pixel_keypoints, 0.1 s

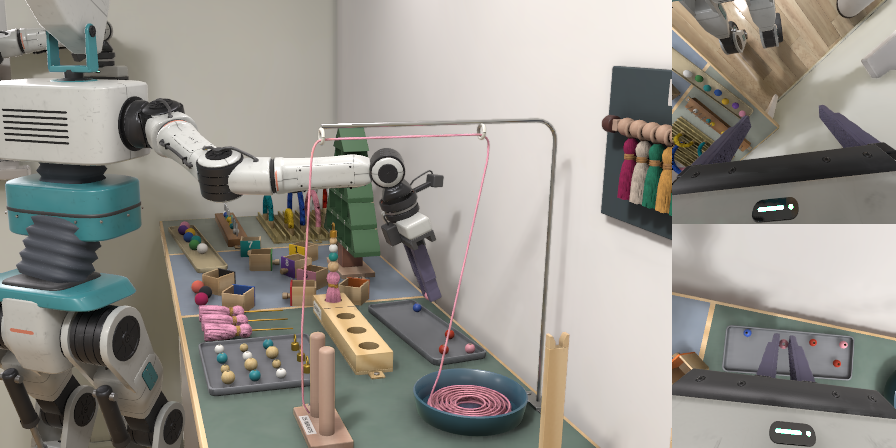R 179 128 1527, 34 88 33, 30 23 -93, 17. L -628 -264 2207, 0 97 23, -94 -8 34, 128. Base. Camera 548, 0 -97 -23

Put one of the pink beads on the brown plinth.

R564483518576562518584569522 L269289500 B500500500
